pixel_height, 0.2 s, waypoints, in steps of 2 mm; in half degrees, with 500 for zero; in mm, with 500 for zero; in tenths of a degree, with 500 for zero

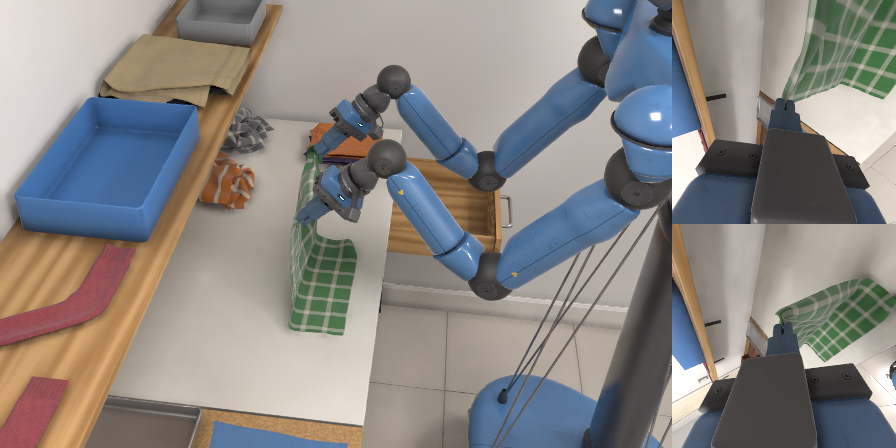R -14 1008 1570, -70 70 -15, 59 69 43, 2. L -46 1007 1315, -70 70 10, 70 71 -9, 2. Base. Camera 2083, 1 62 79, 100 -2 0

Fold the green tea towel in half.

R312156526504491497498 L293223527499500495498 B500500500
